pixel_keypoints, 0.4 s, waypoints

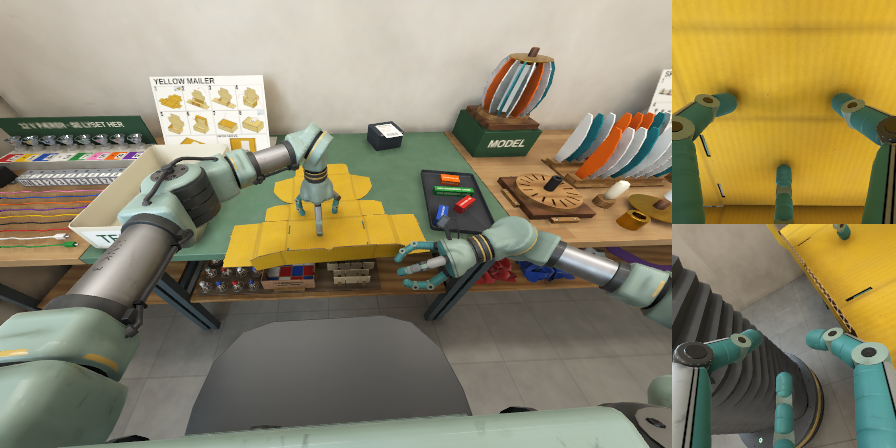R 163 111 533, -90 34 26, 32 14 94, 50, tips 0 -33 147, 28 16 146, -29 17 147. L -52 -20 686, -1 68 73, 82 -42 40, 100, tips 0 58 147, 50 -29 147, -51 -29 147. Base. Camera 1330, 0 -68 -74

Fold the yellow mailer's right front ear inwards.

R615530540564553532565552540t500499500i500501501m499500500 L481450521500483520465508518t500503500i504502502m501507502 B500500500
